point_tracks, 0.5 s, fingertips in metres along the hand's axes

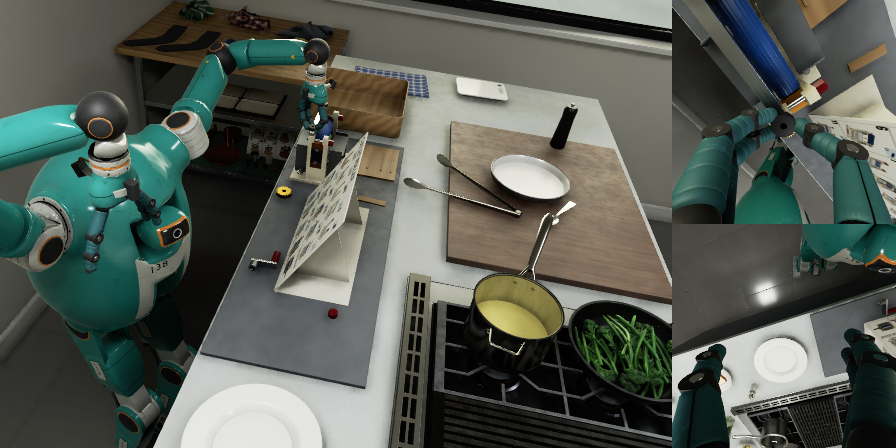R -364 25 993, -10 77 62, 43 -53 73, 126, tips 0 -75 146, 12 74 147, -12 74 147. L -70 -296 1752, -7 76 64, 67 52 -54, 17, tips 0 18 145, 12 -15 145, -12 -15 146. Base. Camera 1078, 10 -78 -62
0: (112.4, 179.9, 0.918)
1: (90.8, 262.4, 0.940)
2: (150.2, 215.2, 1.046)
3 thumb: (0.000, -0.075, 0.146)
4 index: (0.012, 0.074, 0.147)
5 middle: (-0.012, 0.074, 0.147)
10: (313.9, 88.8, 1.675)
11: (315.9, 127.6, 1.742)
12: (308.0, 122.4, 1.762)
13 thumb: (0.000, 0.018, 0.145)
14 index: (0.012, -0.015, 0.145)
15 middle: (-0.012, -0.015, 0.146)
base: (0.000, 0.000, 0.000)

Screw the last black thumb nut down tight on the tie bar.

0: (112.1, 179.2, 0.918)
1: (90.6, 261.8, 0.940)
2: (150.0, 214.6, 1.047)
10: (313.5, 88.8, 1.676)
11: (310.2, 126.6, 1.745)
12: (312.6, 123.2, 1.761)
13 thumb: (0.000, 0.000, 0.137)
14 index: (0.012, -0.005, 0.142)
15 middle: (-0.012, -0.001, 0.141)
